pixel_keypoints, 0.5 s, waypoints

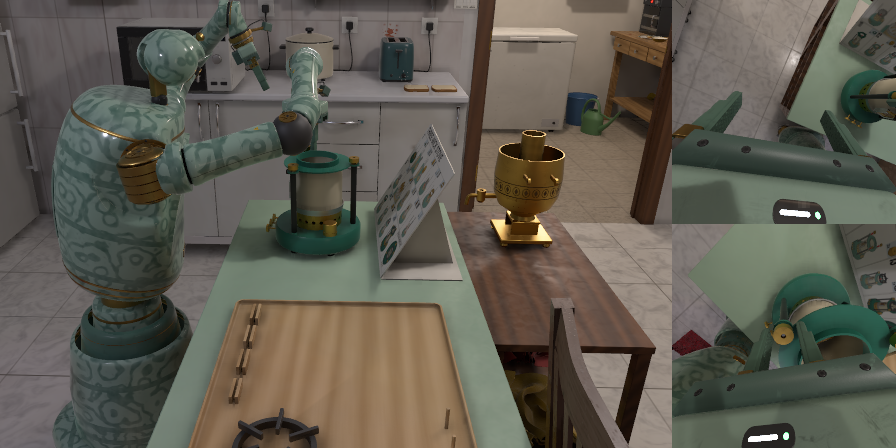R -80 -204 1621, 0 91 41, 93 16 -34, 35. L -215 -421 1822, 41 80 44, 18 40 -90, 110. Base. Camera 705, 1 -91 -41

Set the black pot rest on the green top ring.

R468310497461376496477379498 L408231500 B500500500
